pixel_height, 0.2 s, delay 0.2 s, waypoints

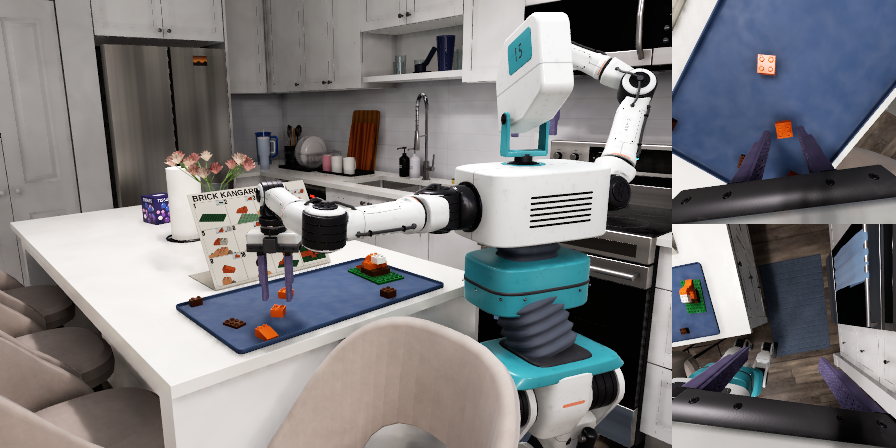R 594 104 1661, 0 100 0, 94 0 33, 128. L -158 471 1293, 1 100 0, 99 -1 -16, 49. Base. Camera 527, -1 22 98, 100 2 0

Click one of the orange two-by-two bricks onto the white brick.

R533131423 L276297049500500500500 B500500500
